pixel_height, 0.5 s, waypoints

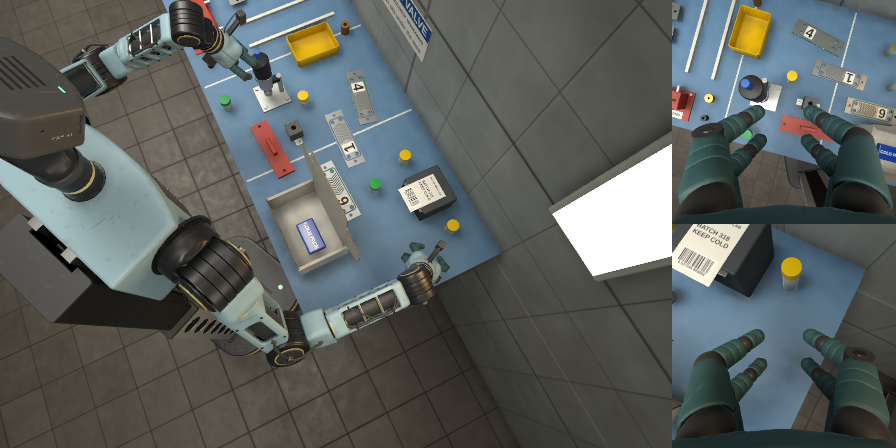R 243 1078 213, 31 85 44, 81 1 -59, 39, tips 19 -28 131, 19 28 131, -19 28 131, -19 -28 131. L -227 878 674, 32 90 28, 65 1 -76, 40, tips 19 28 131, 19 -28 131, -19 -28 131, -19 28 131. Base. Camera 1180, 0 96 28, 100 0 0

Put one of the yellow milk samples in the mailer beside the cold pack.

R446229099500527498501t500500501i500500500m500500500r500500500 L245062301499500500500t500501501i500500501m500500501r500500501 B500500500
